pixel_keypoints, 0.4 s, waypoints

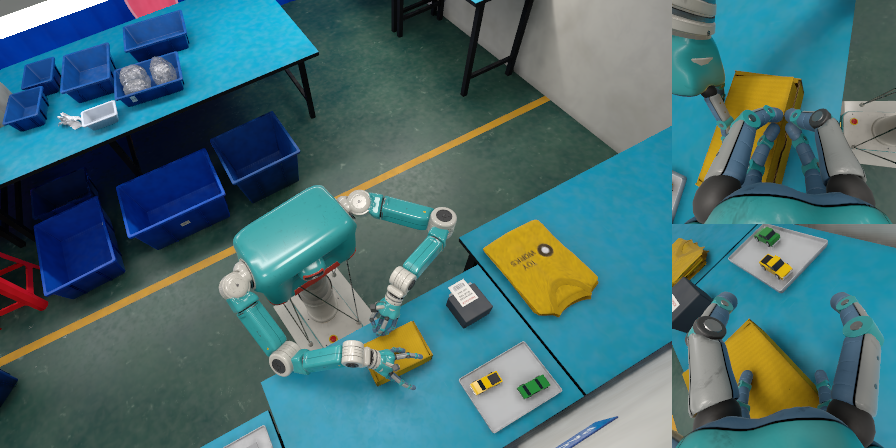R 237 480 1337, 86 34 37, -49 72 48, 123, tips 0 -68 123, 68 0 123, 0 68 123, -69 0 123. L 148 372 1404, -35 88 32, -93 -36 -1, 13, tips 0 11 123, 11 0 123, 0 -16 125, -11 0 124. Base. Camera 1522, -12 -53 -84

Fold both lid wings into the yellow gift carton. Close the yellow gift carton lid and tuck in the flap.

R542711484583704494558732495t500501500i500500500m500500500r498500499 L570632470551669479557671484t500500500i500500500m500504498r500500500 B500500500
